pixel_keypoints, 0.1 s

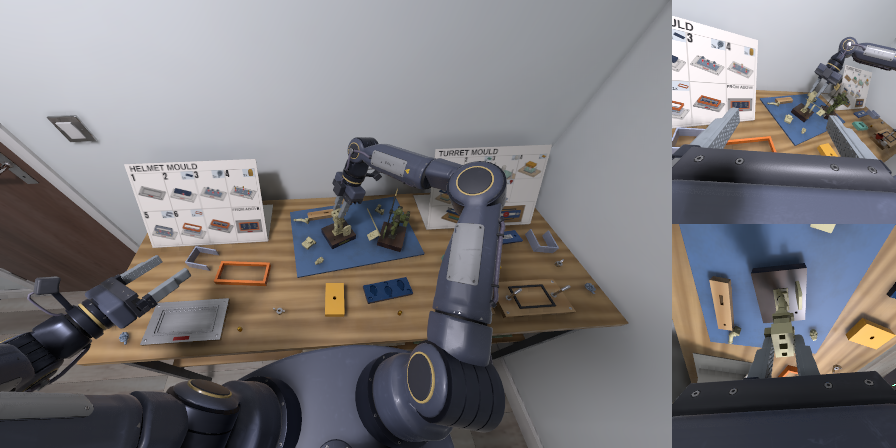R 11 -44 801, -29 72 63, 47 68 -55, 25. L -361 95 513, 50 -52 70, 86 15 -49, 110. Base. Camera 743, 0 -63 -78

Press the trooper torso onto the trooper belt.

R514437507501479498503484515 L267628501 B500500500
